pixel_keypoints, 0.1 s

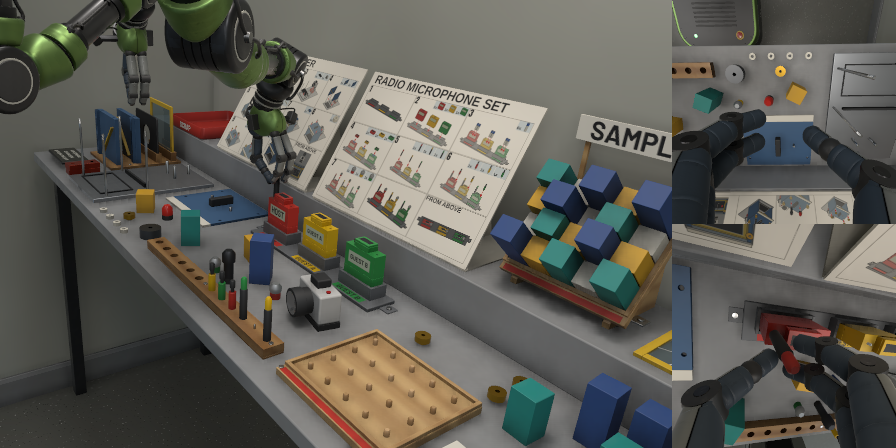R -130 -101 1249, 13 97 22, 79 3 -61, 7, tips 0 -14 145, 12 16 147, -12 5 144. L -424 -271 1246, -7 93 36, -52 -34 79, 32, tips 0 25 145, 12 -24 147, -12 -24 147. Base. Camera 501, 8 -93 -36

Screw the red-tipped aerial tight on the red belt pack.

R427344488430429495449425503t500494500i500503500m500511502 L296218500296304498302310502t500500500i500500500m500501500
